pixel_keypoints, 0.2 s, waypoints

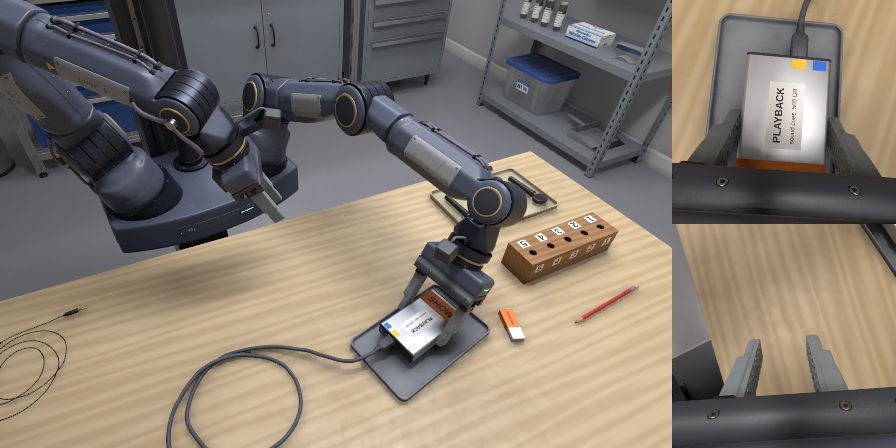R -105 -32 749, 44 60 66, 20 66 -73, 40. L 144 158 719, -42 85 34, -61 -53 58, 74. Camera 626, 2 -75 -66

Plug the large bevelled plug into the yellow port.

R397397500 L623562508569626503606676511
